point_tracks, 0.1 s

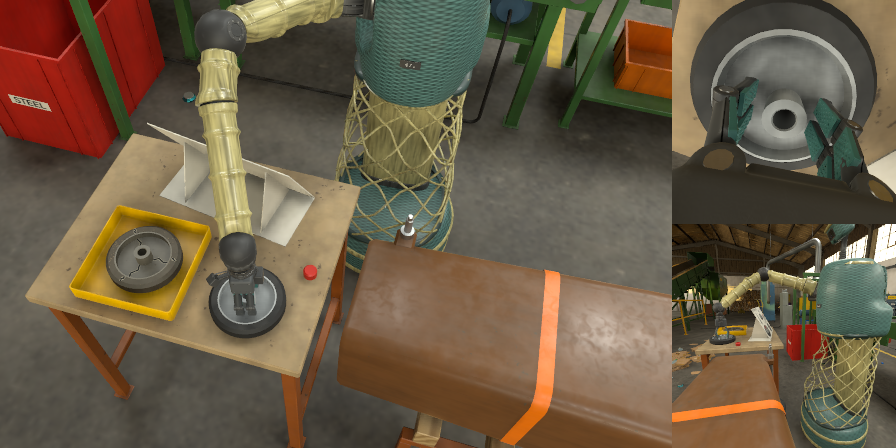R -229 188 1523, -3 57 82, -2 -82 57, 68. Base. Camera 1400, 3 -58 -82
0: (241.6, 272.6, 1.425)
1: (245.0, 311.5, 1.498)
2: (247.2, 281.1, 1.549)
base: (0.000, 0.000, 0.000)

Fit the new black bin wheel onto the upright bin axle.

0: (241.7, 272.6, 1.426)
1: (245.6, 304.4, 1.510)
2: (246.8, 287.8, 1.538)
